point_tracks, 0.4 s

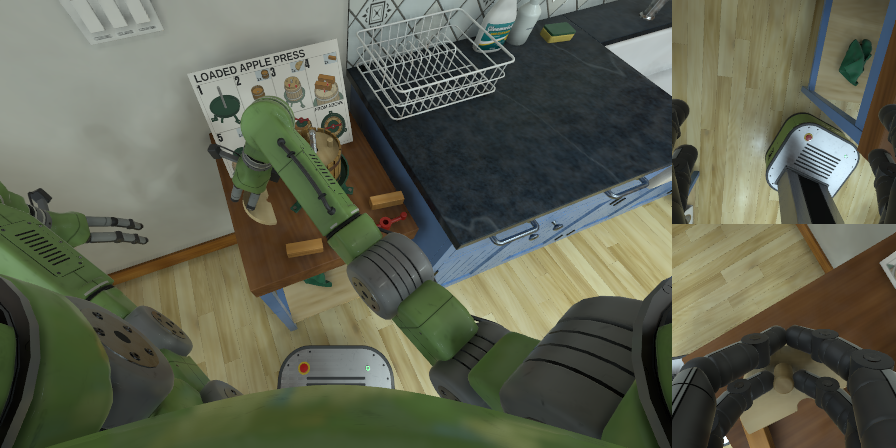R -212 -69 697, -41 38 83, 13 -88 46, 0, tips 18 -4 146, 18 8 146, -18 13 147, -18 -15 147. L -483 54 623, 3 33 94, 87 -48 14, 126, tips 18 74 147, 18 -74 147, -18 -74 147, -18 74 147. Base. Head 0 62. Camera 1567, 0 -47 -88
0: (253.8, 166.2, 0.598)
1: (243.4, 197.3, 0.693)
2: (245.8, 190.2, 0.702)
3: (0.018, -0.004, 0.146)
4: (0.018, 0.008, 0.146)
5: (-0.018, 0.013, 0.147)
6: (-0.018, -0.015, 0.147)
10: (50.4, 231.4, 0.510)
11: (137.5, 232.2, 0.633)
12: (69.5, 266.2, 0.613)
13: (0.018, 0.074, 0.147)
14: (0.018, -0.074, 0.147)
15: (-0.018, -0.074, 0.147)
16: (-0.018, 0.074, 0.147)
base: (0.000, 0.000, 0.000)
head: (0.000, 1.083)

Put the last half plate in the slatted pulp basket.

0: (267.3, 119.1, 0.570)
1: (254.7, 158.2, 0.666)
2: (257.0, 151.3, 0.675)
3: (0.018, -0.002, 0.145)
4: (0.018, 0.005, 0.145)
5: (-0.018, 0.007, 0.145)
6: (-0.018, -0.009, 0.145)
